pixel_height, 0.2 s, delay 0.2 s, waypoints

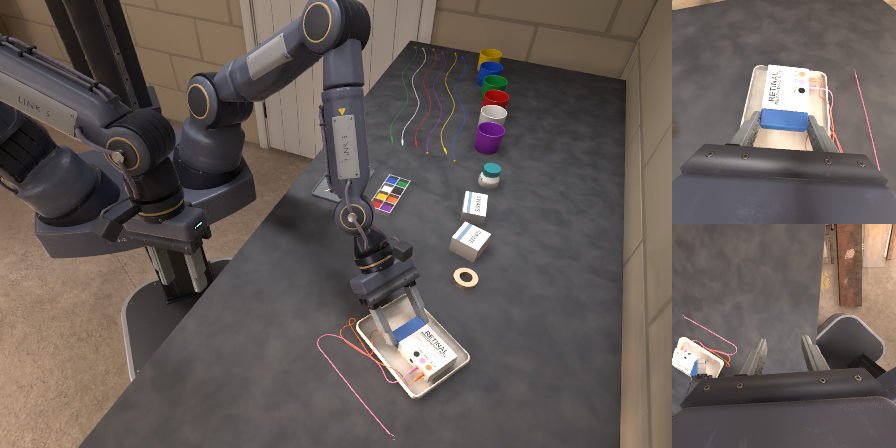R -233 550 431, 6 97 -21, -94 13 33, 50. L 126 703 442, 42 70 -58, -82 0 -58, 65. Camera 728, 0 71 71, 100 0 0

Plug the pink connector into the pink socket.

R182277178500500500500 L405327024500500501513
